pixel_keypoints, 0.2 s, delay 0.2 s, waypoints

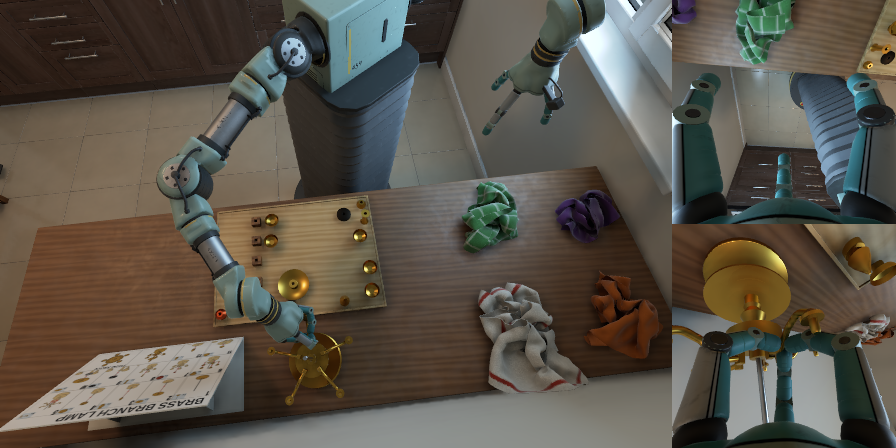R -63 283 821, 54 56 63, 83 -46 -31, 5, tips 0 -13 132, 8 5 131, -8 5 131. L 414 -269 774, 2 39 92, -75 61 -24, 142, tips 0 82 147, 71 -41 147, -71 -41 147. Base. Camera 1010, -2 -39 -92

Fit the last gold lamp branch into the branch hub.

R443640499471668498477664501t500499500i499500500m501500500 L699268499650358499692304500 B501500500
